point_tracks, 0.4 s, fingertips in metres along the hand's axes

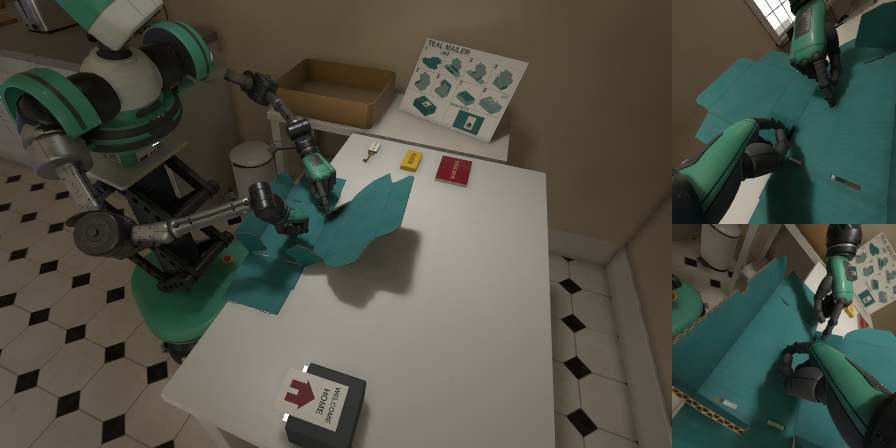R -125 49 970, 5 82 57, 37 -54 75, 0, tips 33 78 94, 29 110 122, 5 41 64, -9 38 58, -22 38 55. L -46 -75 1097, 15 84 52, -49 -39 78, 0, tips 33 -78 94, 29 -112 121, 5 -40 64, -10 -38 59, -22 -37 54. Base. Camera 1476, 1 -72 -69
0: (283.3, 203.4, 0.902)
1: (287.2, 243.3, 0.962)
2: (290.7, 239.0, 0.977)
3 thumb: (0.033, 0.078, 0.094)
4 index: (0.029, 0.110, 0.122)
5 middle: (0.005, 0.041, 0.064)
6 ring: (-0.009, 0.038, 0.058)
7 little: (-0.022, 0.038, 0.055)
10: (313.0, 162.1, 1.035)
11: (318.7, 197.4, 1.105)
12: (321.6, 199.6, 1.090)
13 thumb: (0.033, -0.078, 0.094)
14 index: (0.029, -0.112, 0.121)
15 middle: (0.005, -0.040, 0.064)
16 ring: (-0.010, -0.038, 0.059)
17 little: (-0.022, -0.037, 0.054)
base: (0.000, 0.000, 0.000)

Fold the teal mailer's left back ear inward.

0: (284.9, 206.1, 0.915)
1: (287.6, 246.4, 0.970)
2: (291.1, 242.4, 0.986)
3 thumb: (0.033, 0.078, 0.095)
4 index: (0.028, 0.113, 0.121)
6 ring: (-0.010, 0.038, 0.059)
10: (314.1, 164.0, 1.036)
11: (319.9, 199.0, 1.107)
12: (322.9, 201.2, 1.092)
14 index: (0.030, -0.113, 0.120)
16 ring: (-0.010, -0.037, 0.059)
17 little: (-0.022, -0.037, 0.055)
